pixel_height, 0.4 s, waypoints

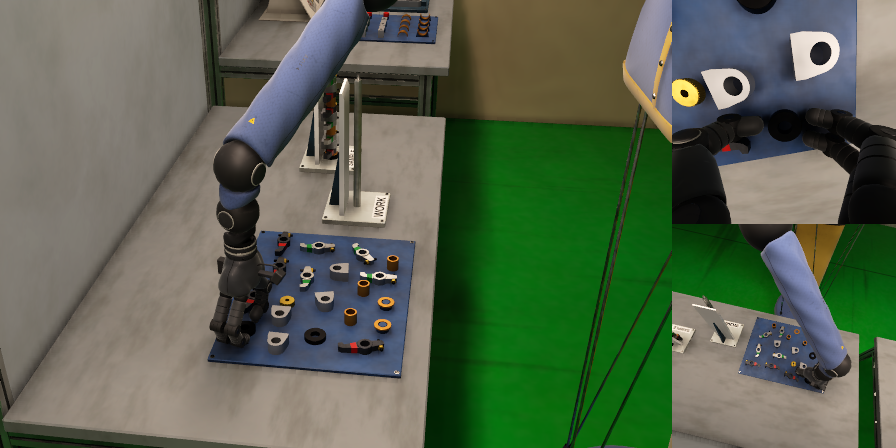R -176 1018 1328, 0 100 0, -41 1 -91, 48, tips 0 -36 159, 15 35 161, -15 35 160. Base. Camera 1022, 0 51 86, 100 0 0

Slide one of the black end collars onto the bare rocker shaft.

R245328007500500500496t500504500i500497499m500497499 B500500500
